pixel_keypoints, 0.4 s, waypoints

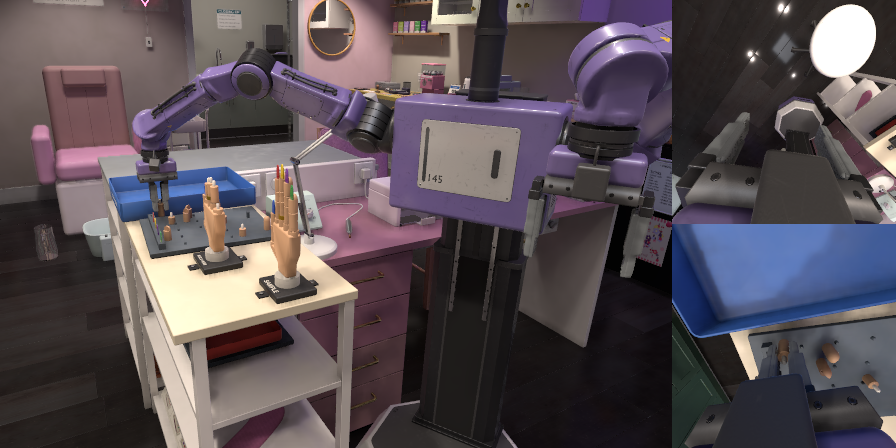R -473 -50 1326, -2 94 35, 88 -15 46, 16. L 287 35 585, -2 94 35, -86 -19 47, 94. Base. Camera 475, 2 -94 -35

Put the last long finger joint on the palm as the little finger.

R333355396334428402343428397 L760395500 B500500500
